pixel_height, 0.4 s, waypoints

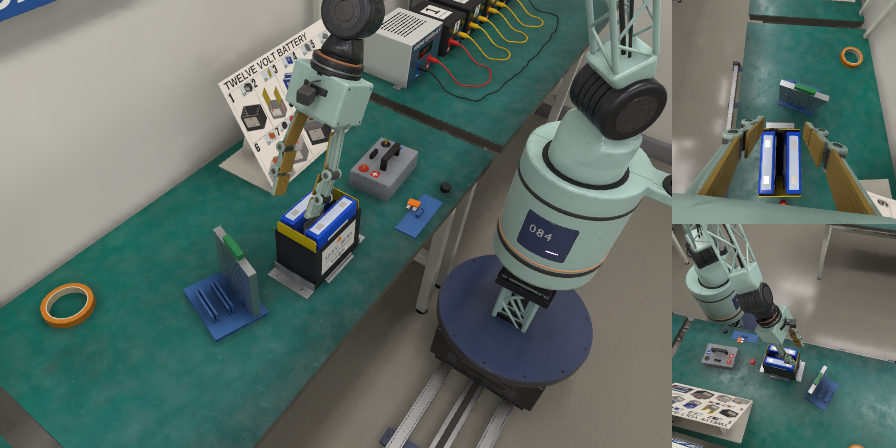R -48 694 743, -27 92 -30, -74 0 67, 78. Base. Camera 932, 3 72 69, 100 -3 0

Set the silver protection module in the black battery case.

R230219226503524496500
